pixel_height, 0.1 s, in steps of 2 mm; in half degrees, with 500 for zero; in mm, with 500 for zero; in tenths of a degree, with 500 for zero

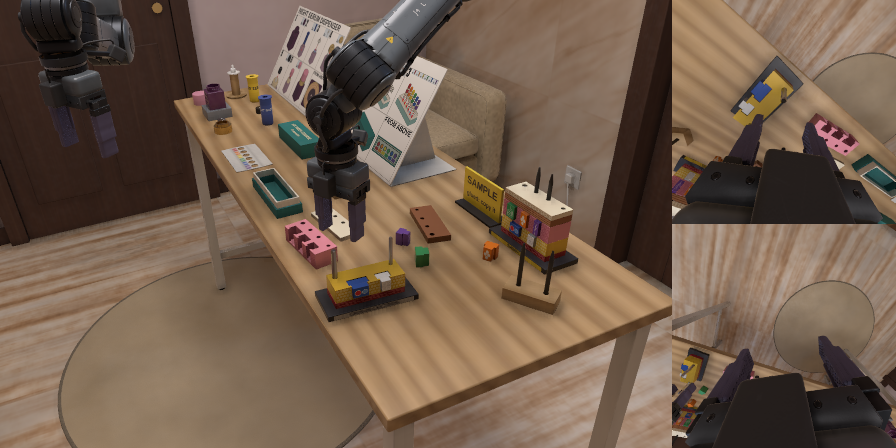R -438 372 924, 0 100 0, -85 0 53, 94. L -17 522 864, 1 100 0, -79 1 61, 58. Base. Camera 1481, -2 51 86, 100 5 0

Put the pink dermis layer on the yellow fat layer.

R087142555 L333223475500546500505 B500500500
